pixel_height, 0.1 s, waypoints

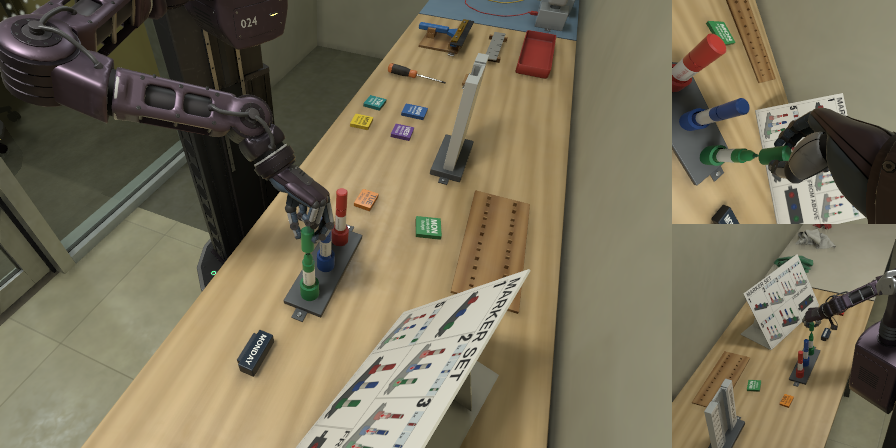R -37 512 460, -5 91 -42, 99 -1 -15, 15, tips 13 25 104, 20 53 105, 6 53 105, -8 35 47, -18 35 43. Base. Camera 695, 1 73 69, 100 -2 0

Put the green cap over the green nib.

R307234179503501500485t501510497i499494498m500494498r500500500l501499501 B500500500
